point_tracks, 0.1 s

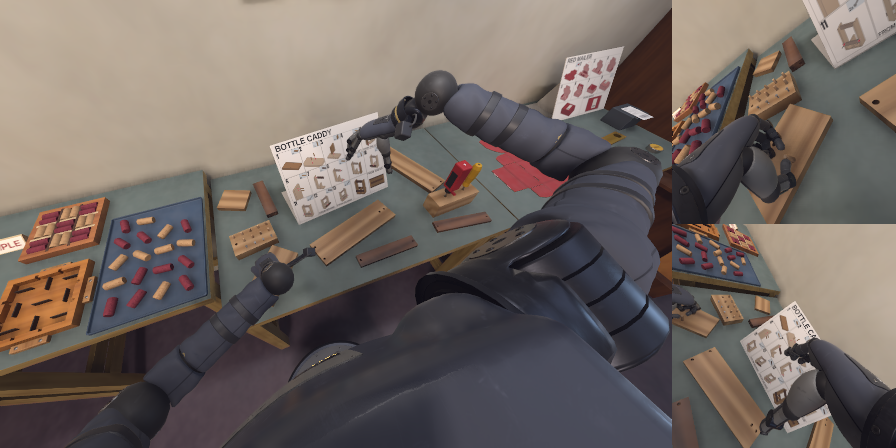R 88 -166 602, 0 56 83, -87 -41 28, 96, tips 15 -12 123, 21 106 124, 4 106 125, -13 107 122, -28 104 102. L -189 159 721, 0 56 83, 65 63 -43, 7, tips 18 -32 106, 18 -62 108, 6 -44 73, -10 -39 63, -21 -39 57. Base. Head -31 56. Camera 721, 0 -56 -83
0: (374.2, 119.0, 0.503)
1: (388.0, 168.7, 0.586)
2: (348.8, 154.3, 0.619)
3: (0.015, -0.012, 0.123)
4: (0.021, 0.106, 0.124)
5: (0.004, 0.106, 0.125)
6: (-0.013, 0.107, 0.122)
7: (-0.028, 0.104, 0.102)
10: (267.0, 256.1, 0.622)
11: (278.6, 275.5, 0.716)
12: (274.2, 269.5, 0.727)
13: (0.018, -0.032, 0.106)
14: (0.018, -0.062, 0.108)
15: (0.006, -0.044, 0.073)
16: (-0.010, -0.039, 0.063)
17: (-0.021, -0.039, 0.057)
base: (0.000, 0.000, 0.000)
head: (-0.549, 0.973)

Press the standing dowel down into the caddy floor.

0: (374.0, 119.0, 0.503)
1: (387.8, 168.7, 0.586)
2: (348.7, 154.3, 0.619)
10: (264.9, 252.5, 0.618)
11: (276.8, 272.5, 0.712)
12: (272.4, 266.5, 0.723)
13: (0.018, -0.031, 0.106)
15: (0.006, -0.044, 0.075)
16: (-0.010, -0.039, 0.065)
17: (-0.021, -0.039, 0.059)
